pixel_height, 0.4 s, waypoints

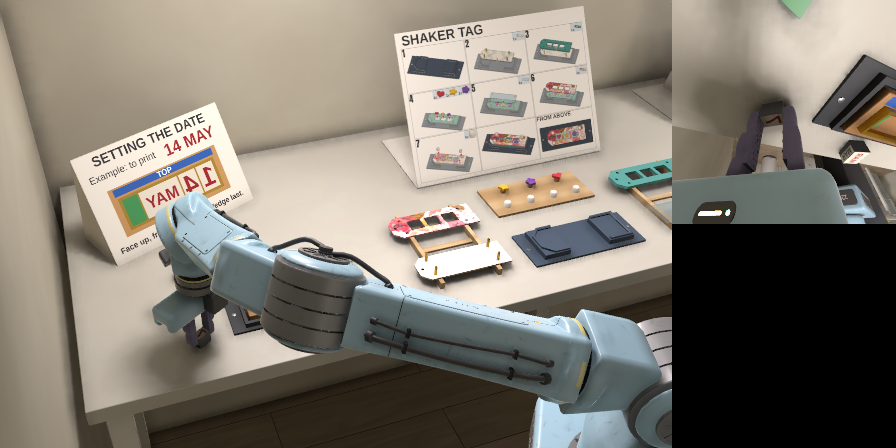R -205 861 873, 1 100 -1, 61 1 79, 23. Base. Camera 885, 0 60 80, 100 0 0

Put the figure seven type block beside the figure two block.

R203323031500500500493 B500500500
